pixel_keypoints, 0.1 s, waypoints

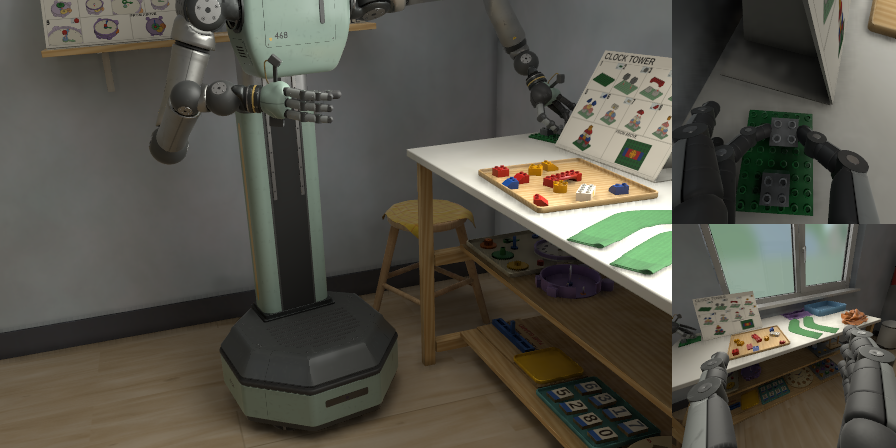R -13 -261 1428, 99 5 -11, -12 36 -92, 126, tips 0 -75 145, 23 74 147, 0 74 147, -23 74 147. L 682 -297 2041, 37 89 -28, -88 23 -42, 24, tips 0 22 144, 23 -78 145, 0 -20 145, -23 -81 144. Base. Camera 1253, -7 -94 -34

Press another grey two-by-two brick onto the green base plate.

R438313500497306500488326500 L704307501718357502726354499t500469485i500500500m500544472r500500500 B500501500
